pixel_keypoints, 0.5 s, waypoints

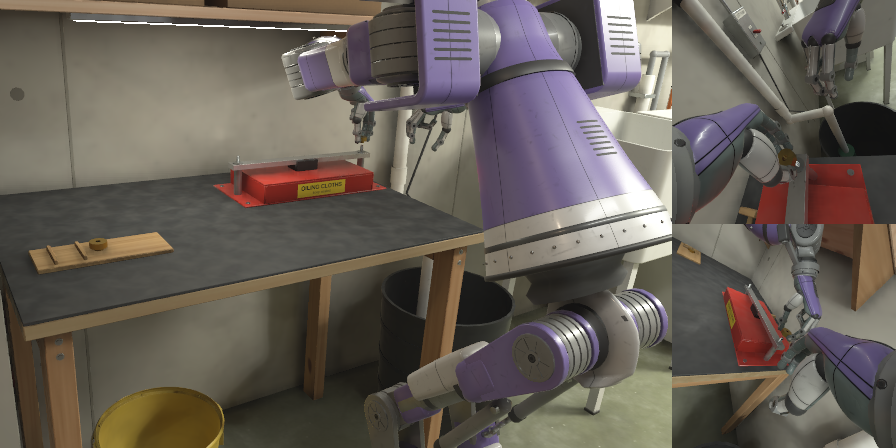R 224 -208 1573, -31 89 34, -94 -33 0, 43, tips 15 18 124, 24 76 126, 7 75 125, -10 40 66. L 65 -222 1570, -5 94 34, -47 28 -84, 21, tips 15 -27 124, 24 -62 126, 6 -64 125, -10 -42 56. Base. Camera 433, 7 -94 -34

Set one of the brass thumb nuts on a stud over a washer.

R604309500599384500574369500t500500500i500500500r500500500 L529297503523369507527367499t502482495i498510497m500508497r500501500 B500500500
